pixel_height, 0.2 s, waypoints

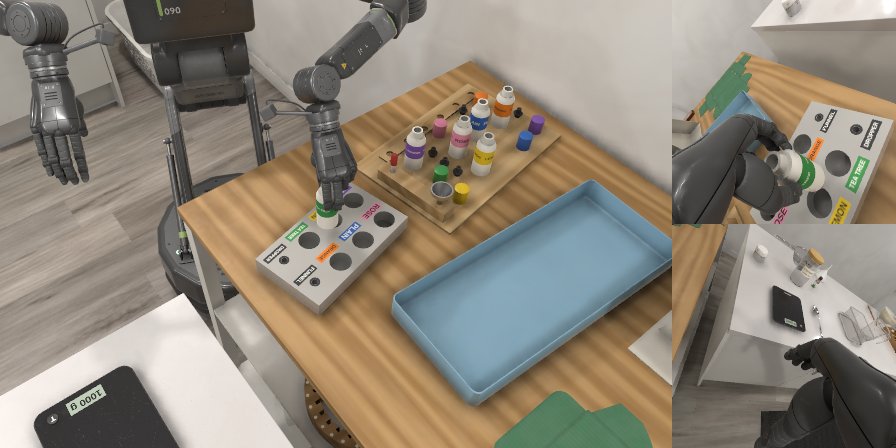R -447 766 800, 0 100 0, 22 0 -98, 96, tips 15 -12 123, 21 106 124, 4 106 125, -13 107 122, -28 104 102. L -14 923 844, 0 100 0, -31 0 95, 38, tips 15 -20 124, 24 -73 125, 6 -73 125, -10 -43 56, -22 -41 51. Base. Camera 1081, 0 77 64, 100 0 0

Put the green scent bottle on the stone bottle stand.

R080152316500500500500 L309208143500502500485t501484497i499509498m500508498r500500500l500500500 B500500500
